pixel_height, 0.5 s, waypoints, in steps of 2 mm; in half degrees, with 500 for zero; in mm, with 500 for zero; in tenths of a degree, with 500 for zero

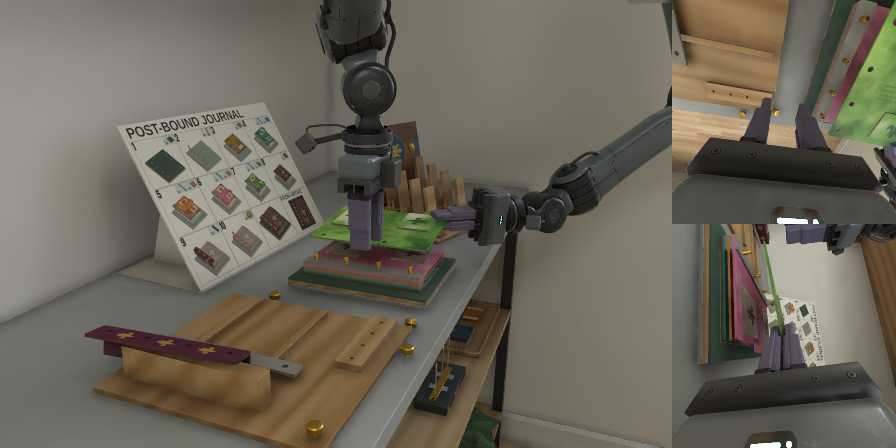R 179 307 1018, -96 -2 -28, 3 -100 -6, 7. L 42 273 825, 0 100 0, 41 0 91, 36. Base. Camera 1220, 0 29 96, 100 1 0

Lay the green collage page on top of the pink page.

R434232448501501500493 L365235474 B500500500
